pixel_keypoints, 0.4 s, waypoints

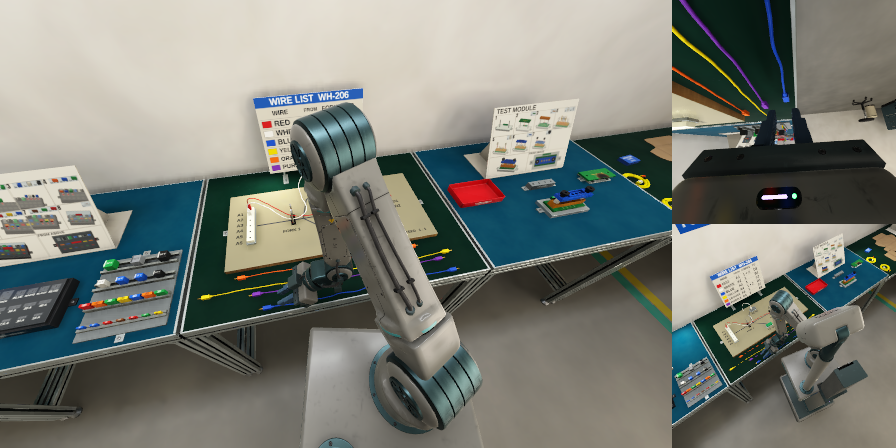R -158 216 715, -74 51 45, 15 77 -62, 22. Base. Camera 1605, 0 -62 -78

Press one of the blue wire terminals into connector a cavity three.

R464590529437607519437622528 B500500500
